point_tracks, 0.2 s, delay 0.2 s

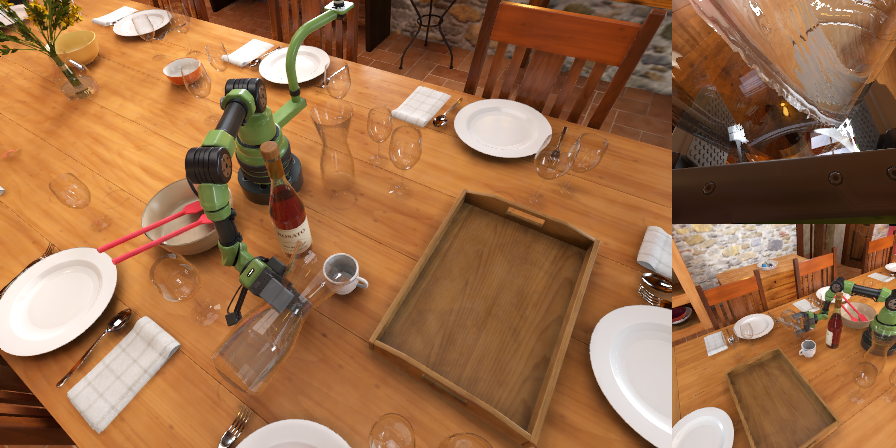R -80 151 682, 74 49 -45, 29 37 88, 84. Camera 1519, -8 -61 -79
0: (251.0, 268.5, 0.736)
1: (280.3, 298.6, 0.636)
2: (302.3, 308.5, 0.728)

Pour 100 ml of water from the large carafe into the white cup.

0: (252.1, 266.9, 0.736)
1: (285.2, 294.6, 0.641)
2: (300.5, 309.0, 0.722)
